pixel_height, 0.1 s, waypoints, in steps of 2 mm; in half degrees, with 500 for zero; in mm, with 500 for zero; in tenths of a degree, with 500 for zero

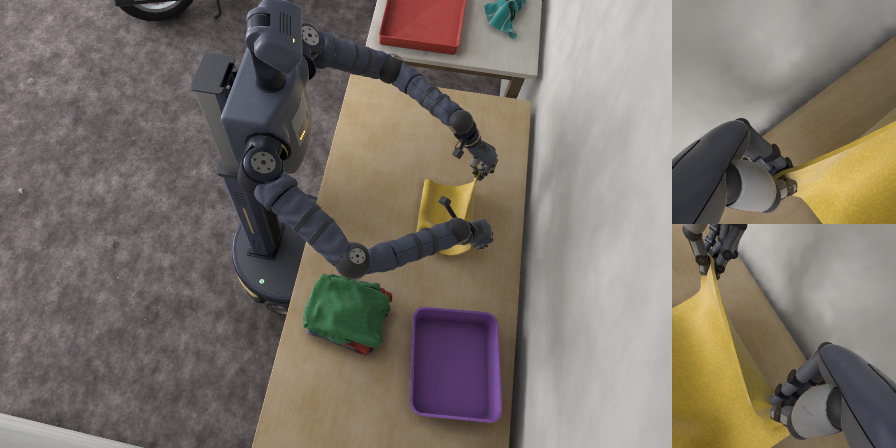R 382 1498 706, -4 99 10, 92 0 38, 0, tips 14 38 125, 21 49 125, 3 52 126, -13 47 122, -27 49 110. L 434 1498 929, -4 99 -12, -94 1 33, 0, tips 14 -40 124, 21 -53 126, 4 -50 125, -13 -46 122, -28 -49 110. Base. Camera 2382, -2 89 45, 100 2 0

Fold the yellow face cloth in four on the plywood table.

R462227462500501500500t506536481i498479490m501488494r500501500l500501500 L471165462500500500500t505464481i498523490m501509495r500500500l500500500 B500500500
